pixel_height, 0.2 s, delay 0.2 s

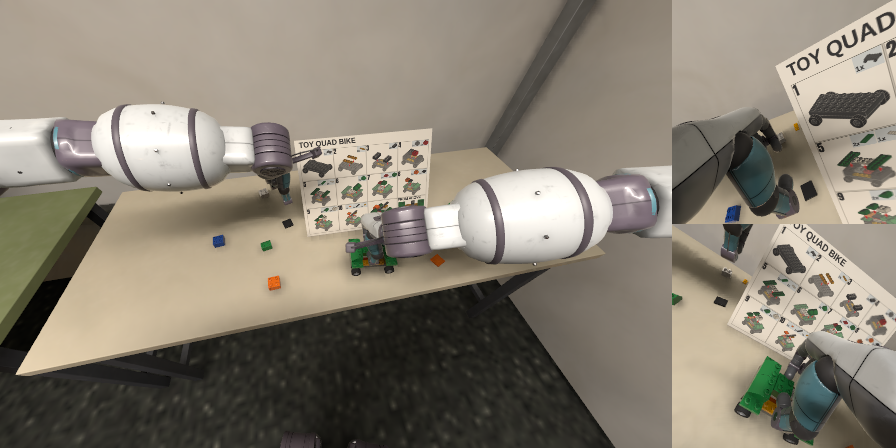R 96 543 350, 1 100 -3, -9 3 100, 14, tips 25 34 133, 26 80 135, 9 56 79. L -167 474 509, 1 100 1, 49 1 -87, 26, tips 24 -26 133, 25 -90 135, 9 -55 93. Base. Head 6 51. Camera 609, 0 77 63, 100 0 0

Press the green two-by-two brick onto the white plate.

R368248067500500500486t501512495i502486494m500500500 L281192136500500500501t500500500i500500500m500500499 B500500500
